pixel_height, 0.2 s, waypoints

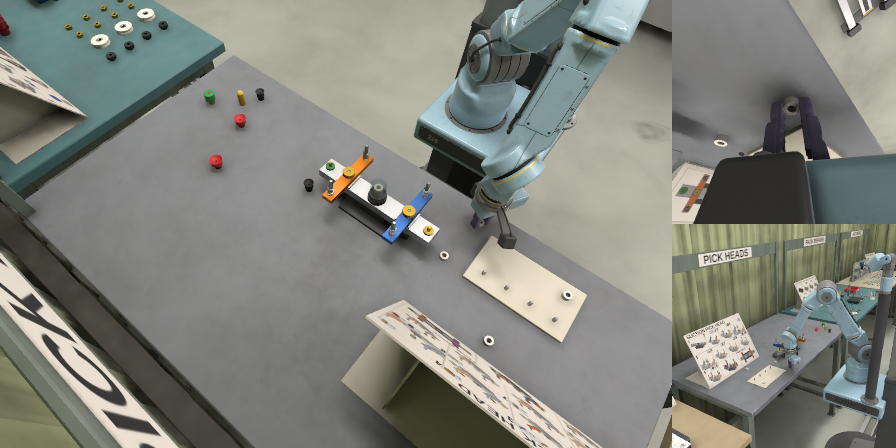R 308 760 451, 0 100 1, 94 0 35, 15. Base. Camera 775, 1 86 50, 100 -1 0

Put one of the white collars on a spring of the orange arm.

R461192087500500500485 B500499500
